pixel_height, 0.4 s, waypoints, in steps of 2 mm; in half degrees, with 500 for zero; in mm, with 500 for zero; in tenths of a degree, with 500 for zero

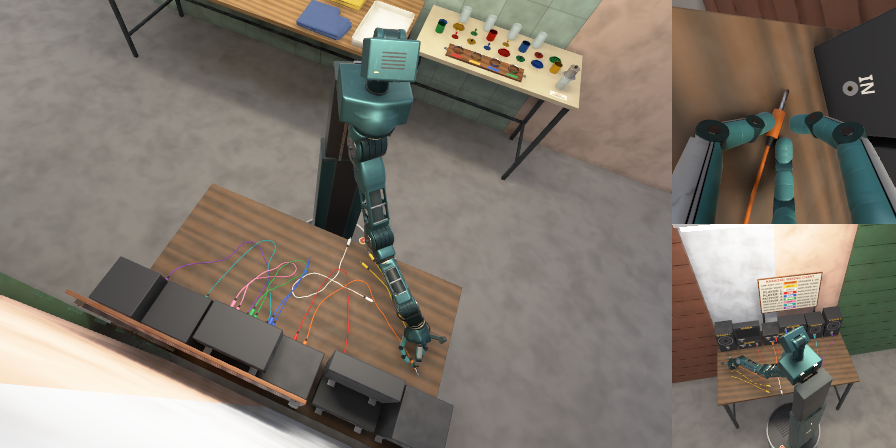R 436 1349 158, -3 64 -77, -88 -38 -29, 20, tips 0 -19 152, 13 8 151, -17 10 153. Base. Camera 1374, 10 88 47, 99 -11 0

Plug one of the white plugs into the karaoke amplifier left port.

R412351025500500500502t500500500i503502501m500500500 B500500500
